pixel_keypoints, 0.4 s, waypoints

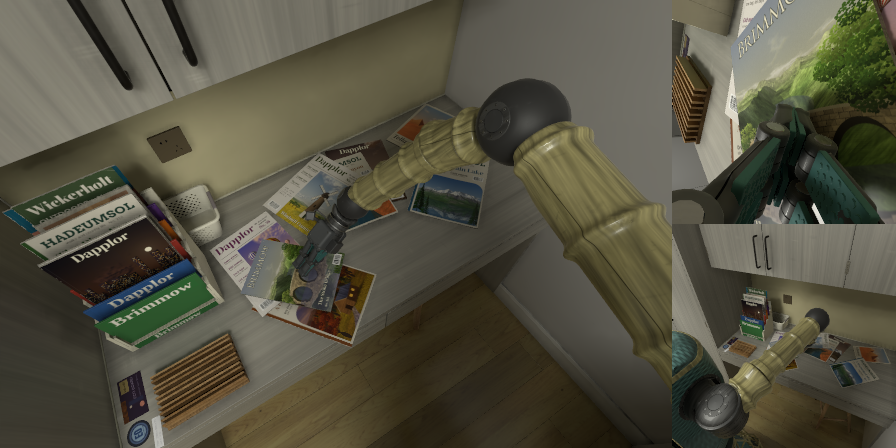R -93 116 988, -60 74 29, 55 12 83, 0. Base. Camera 909, -7 -56 -83

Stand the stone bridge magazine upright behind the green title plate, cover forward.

R491516505463563502469564508 B500500499
